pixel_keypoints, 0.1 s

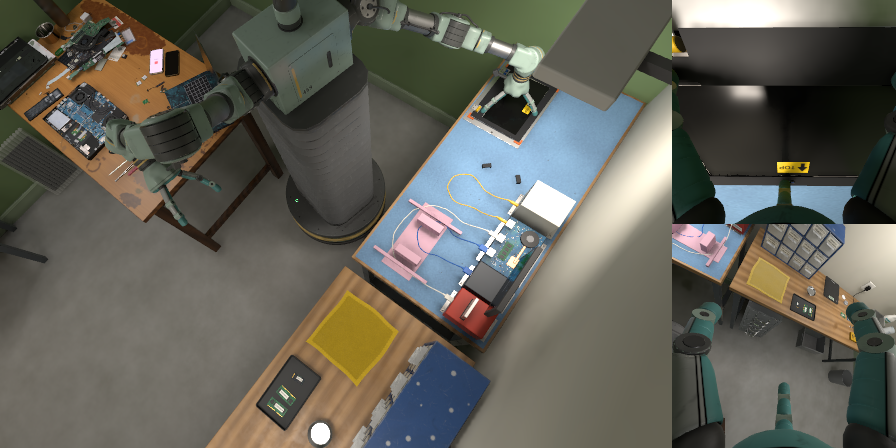R -383 -43 1043, 59 72 35, -70 68 -23, 142, tips 0 -82 147, 71 41 147, -71 41 147. L 681 -481 1538, 11 33 94, 15 -94 31, 142, tips 0 109 127, 95 -54 129, -95 -54 129. Base. Camera 1379, -11 -32 -94

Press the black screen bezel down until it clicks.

R325423499 L681284489671289490670340490t500499501i494501503m502503502 B500500500
